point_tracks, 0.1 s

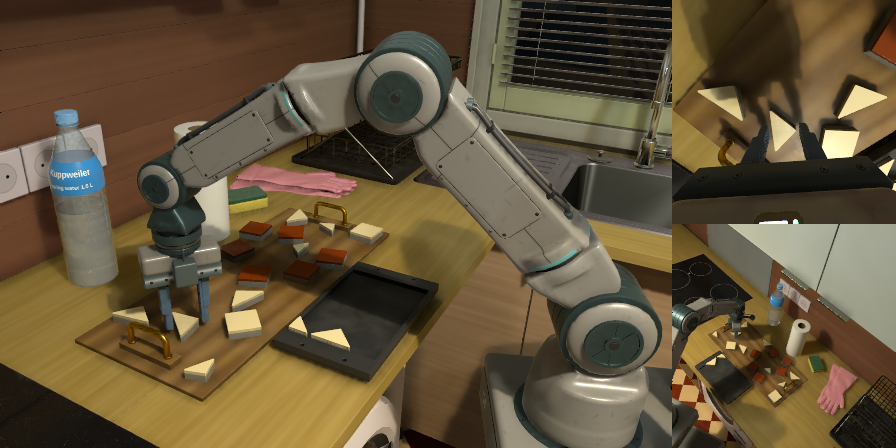R -229 142 921, -1 90 43, 91 -16 38, 42. Base. Camera 559, 2 -90 -43
0: (177.6, 246.0, 0.870)
1: (164.6, 320.4, 0.909)
2: (205.6, 311.3, 0.933)
base: (0.000, 0.000, 0.000)

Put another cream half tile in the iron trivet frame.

0: (177.7, 246.1, 0.870)
1: (178.1, 317.5, 0.917)
2: (192.8, 314.2, 0.925)
